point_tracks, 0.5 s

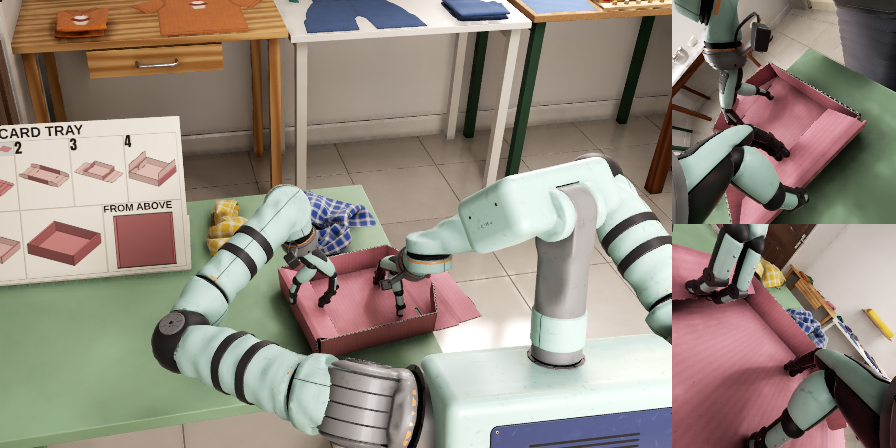R 101 136 1488, -4 81 59, -37 -56 74, 81, tips 13 -8 103, 18 89 104, 4 90 105. L -50 136 1409, -33 83 44, -87 -9 -48, 46, tips 13 -12 104, 18 -66 105, 3 -73 106. Base. Camera 972, 3 -82 -57
0: (393.5, 245.0, 1.417)
1: (399.7, 312.0, 1.451)
2: (377.1, 278.6, 1.525)
3: (0.013, -0.008, 0.103)
4: (0.018, 0.089, 0.104)
5: (0.004, 0.090, 0.105)
10: (328.7, 243.9, 1.357)
11: (290.6, 298.1, 1.394)
12: (323.0, 299.6, 1.425)
13: (0.013, -0.012, 0.104)
14: (0.018, -0.066, 0.105)
15: (0.003, -0.073, 0.106)
base: (0.000, 0.000, 0.000)

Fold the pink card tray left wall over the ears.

0: (393.4, 248.0, 1.425)
1: (398.8, 313.2, 1.460)
2: (379.1, 284.1, 1.528)
3: (0.014, -0.006, 0.103)
5: (0.000, 0.084, 0.106)
10: (305.0, 251.8, 1.348)
11: (288.6, 308.1, 1.407)
12: (317.8, 301.8, 1.425)
14: (0.017, -0.068, 0.105)
15: (0.004, -0.054, 0.102)
